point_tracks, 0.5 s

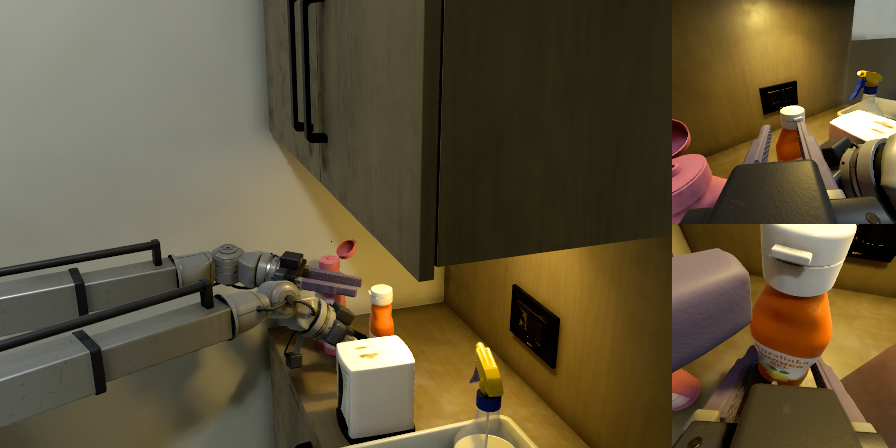R 81 235 1383, 75 46 48, 38 30 -88, 62. L 30 112 1368, 97 15 -20, -24 33 -91, 32. Camera 744, -2 -94 -34
0: (329.9, 326.1, 1.326)
1: (370.0, 341.9, 1.420)
2: (389.5, 362.3, 1.347)
10: (287.8, 274.2, 1.392)
11: (348.4, 291.2, 1.345)
12: (354.7, 279.4, 1.392)

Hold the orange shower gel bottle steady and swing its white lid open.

0: (329.9, 325.8, 1.326)
1: (371.1, 342.9, 1.415)
2: (388.2, 360.8, 1.352)
10: (300.4, 277.1, 1.391)
11: (361.0, 297.0, 1.346)
12: (366.9, 285.1, 1.393)
